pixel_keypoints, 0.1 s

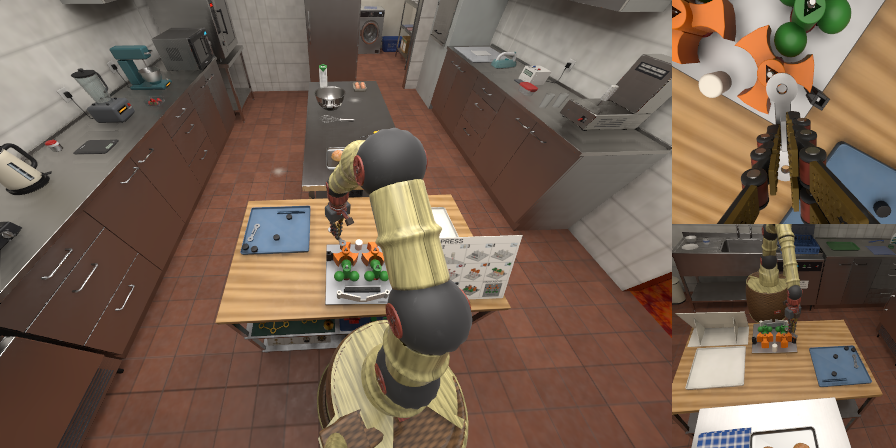R 5 40 978, -1 62 79, -82 44 -36, 5. Base. Camera 1792, 0 -63 -78

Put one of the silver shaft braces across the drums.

R514492482513518481511519487 B500500500
